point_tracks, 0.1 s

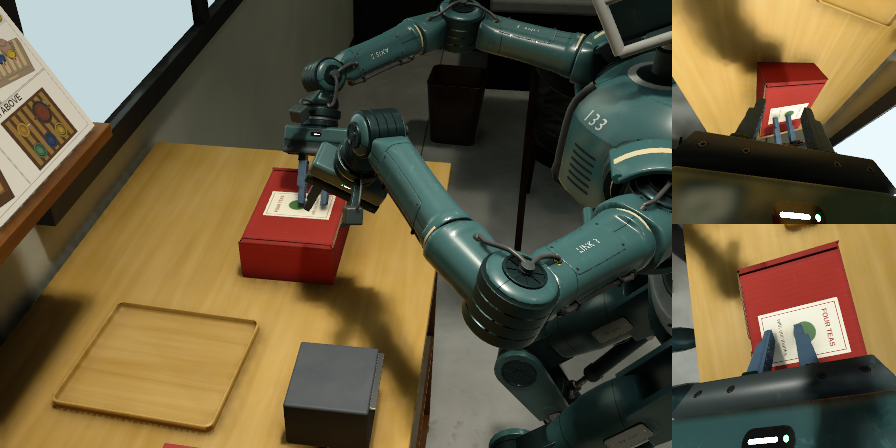R -39 -45 1390, -9 100 0, -98 -8 16, 28. L -11 -20 1218, -31 47 83, -90 -42 -10, 50. Base. Camera 1644, -3 -82 -57
0: (318.2, 127.1, 1.389)
1: (326.0, 197.7, 1.386)
2: (298.7, 195.5, 1.393)
10: (353.7, 167.8, 1.119)
11: (306.7, 199.6, 1.215)
12: (348.7, 219.3, 1.222)
base: (0.000, 0.000, 0.000)

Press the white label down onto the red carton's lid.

0: (318.7, 124.6, 1.388)
1: (326.5, 195.2, 1.385)
2: (299.2, 193.0, 1.393)
10: (353.6, 167.8, 1.120)
11: (306.5, 199.8, 1.216)
12: (348.5, 219.4, 1.223)
